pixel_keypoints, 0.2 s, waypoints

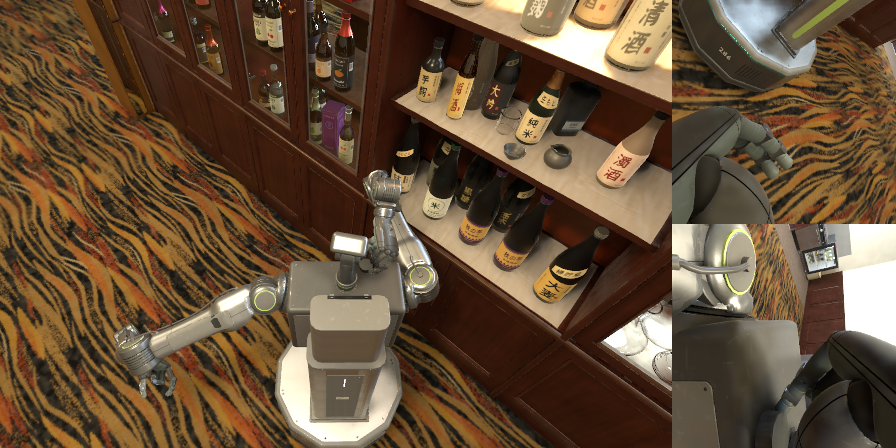R 106 133 1249, -56 73 38, 51 67 -54, 28, tips 18 17 148, 19 73 149, 8 54 75, -12 51 67, -26 50 61. L -679 638 1488, 15 89 -43, -78 -16 -61, 70, tips 18 -12 148, 28 -99 149, 8 -99 149, -12 -48 78, -26 -46 71. Camera 2110, 3 -62 -79

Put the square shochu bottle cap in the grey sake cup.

R555519496529554493535565500t501513499i501491497m500500500r500500500l500500500 L323700500309751500333747500t500500500i500501500m500500500r500500500l501500500
